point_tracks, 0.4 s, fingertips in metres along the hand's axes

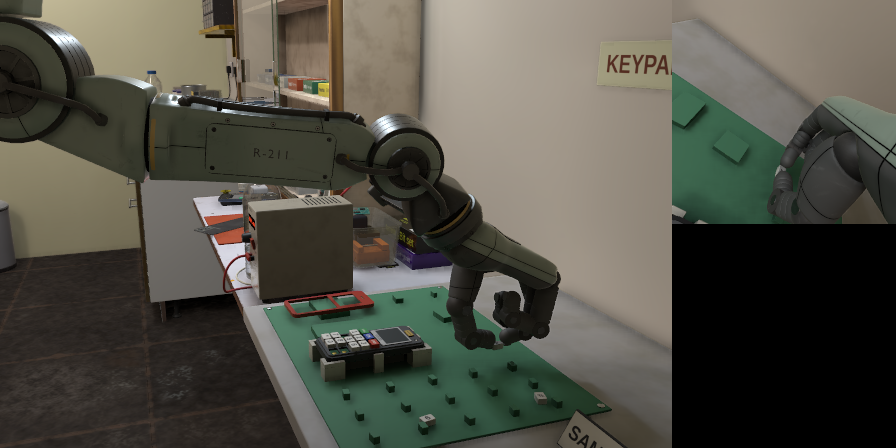R 184 139 725, 4 96 26, 96 -10 25, 0, tips 22 42 129, 24 68 131, 8 53 78, -13 51 69. Base. Camera 342, -1 -97 -26
0: (502.2, 245.1, 0.693)
1: (490.6, 348.6, 0.722)
2: (506.7, 346.0, 0.727)
3 thumb: (0.022, 0.042, 0.129)
4 index: (0.024, 0.068, 0.131)
5 middle: (0.008, 0.053, 0.078)
6 ring: (-0.013, 0.051, 0.069)
base: (0.000, 0.000, 0.000)

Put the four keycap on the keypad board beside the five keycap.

0: (480.7, 227.6, 0.689)
1: (469.3, 332.6, 0.717)
2: (483.2, 328.6, 0.727)
3 thumb: (0.023, 0.046, 0.127)
4 index: (0.026, 0.065, 0.130)
